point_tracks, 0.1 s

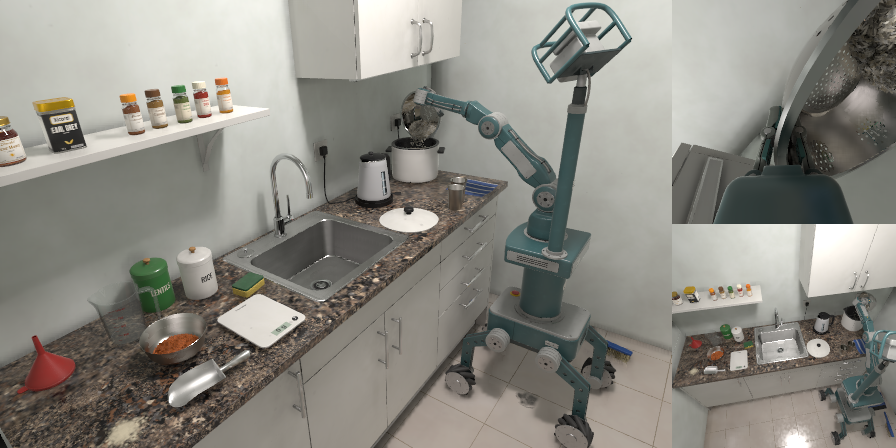R 497 -612 2180, 51 -16 84, -64 58 50, 5. Base. Camera 1704, -7 -90 -42
0: (427.2, 97.5, 2.079)
1: (437.3, 97.5, 2.173)
2: (433.5, 101.1, 2.186)
base: (0.000, 0.000, 0.000)

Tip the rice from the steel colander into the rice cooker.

0: (424.6, 99.6, 2.071)
1: (434.7, 97.8, 2.164)
2: (431.7, 100.8, 2.175)
